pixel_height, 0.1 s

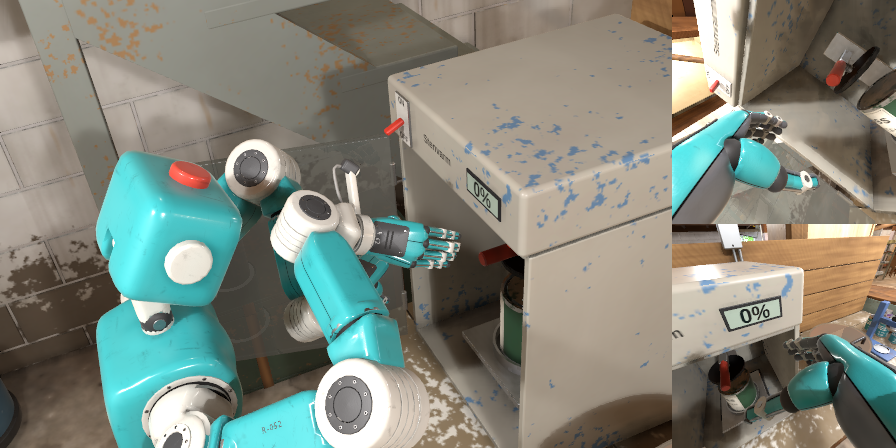R 41 510 686, 39 56 73, 87 2 -49, 63, tips 10 -8 81, 14 69 82, 3 70 83, -8 70 80, -19 69 68. L 0 668 795, 43 72 54, -45 69 -56, 54, tips 10 1 82, 14 -63 83, 3 -63 83, -8 -63 80, -18 -64 70. Camera 944, -7 58 81, 99 12 0

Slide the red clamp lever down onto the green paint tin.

R423243418500500500500 L393287259500500500501t500500500i500499500m500500500r500500500l500499499
